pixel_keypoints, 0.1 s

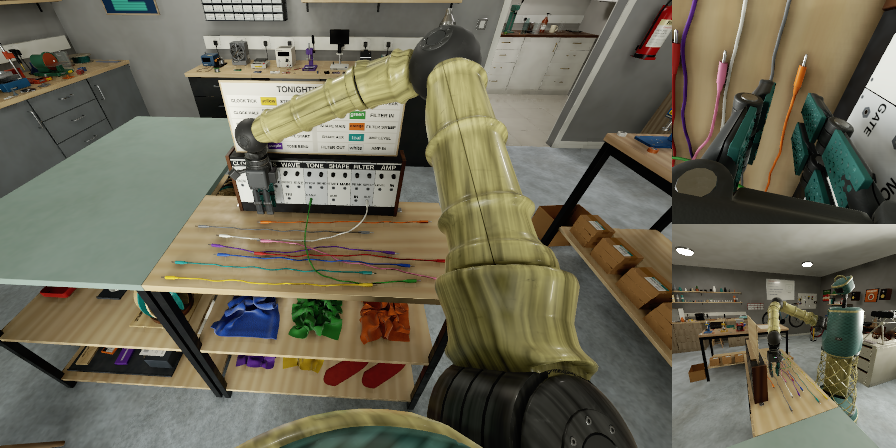R -220 -59 894, 0 75 66, 4 -66 75, 28. Base. Head -37 40. Camera 622, 0 -76 -65

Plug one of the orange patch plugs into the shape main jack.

R426433539431486537434472535 B500500500
